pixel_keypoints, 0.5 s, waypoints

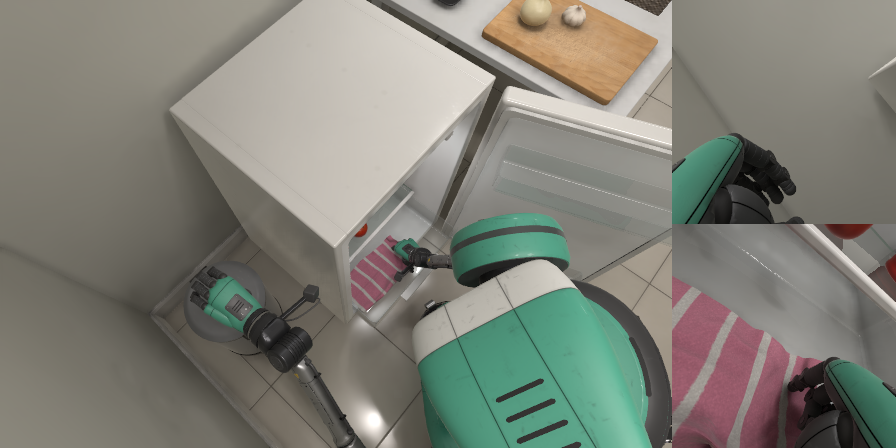R 246 131 1605, 13 41 90, -56 -72 41, 64, tips 15 -6 124, 15 103 125, 6 43 74, -10 40 66, -21 39 59. L -238 116 870, -54 -11 83, 59 65 47, 20, tips 15 -29 125, 21 -64 125, 4 -64 125, -12 -65 122, -28 -68 109. Camera 1637, -5 -39 -92

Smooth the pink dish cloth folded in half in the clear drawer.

R564533484570561487558539484t500502500i502493502m500501500r500500501l500500500 L402607501389594502373574499t500501500i500500500m500500500r500500500l500500500
